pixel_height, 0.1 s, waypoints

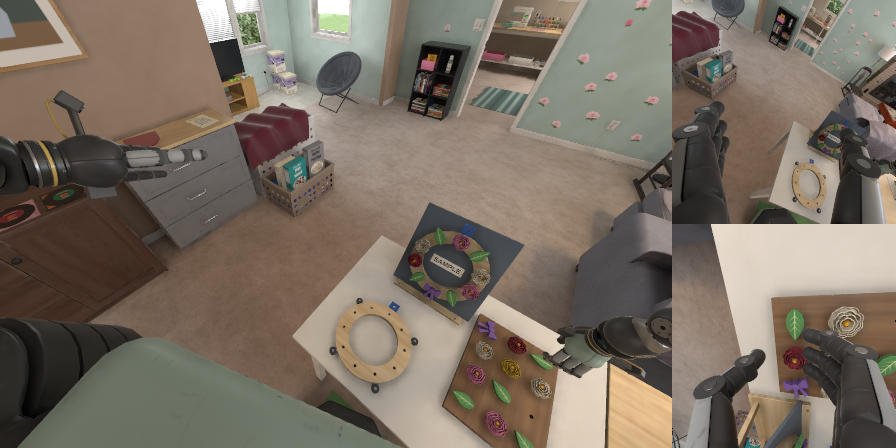R 631 734 195, 15 98 15, -60 21 -77, 43, tips 0 -31 145, 23 29 146, 0 29 146, -23 29 146. L -306 245 394, 49 43 76, 86 -34 -37, 126, tips 0 76 145, 23 -74 147, 0 -74 147, -23 -74 147. Base. Camera 861, 0 73 68, 100 0 0

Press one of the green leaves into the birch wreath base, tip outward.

R562354121498503498501t500500500i500500500m500500500r500500500 L173158615 B500500500
